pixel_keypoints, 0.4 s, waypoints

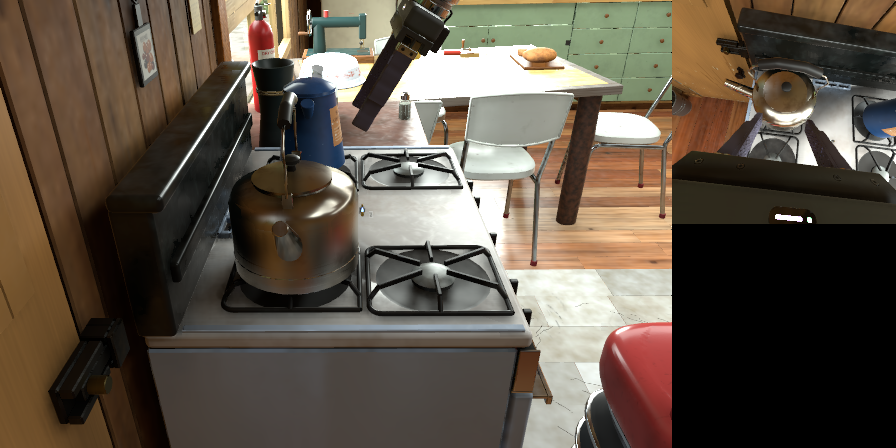R 40 -168 833, -49 76 44, 3 -49 87, 80. Camera 555, -2 -87 -49

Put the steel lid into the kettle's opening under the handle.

done
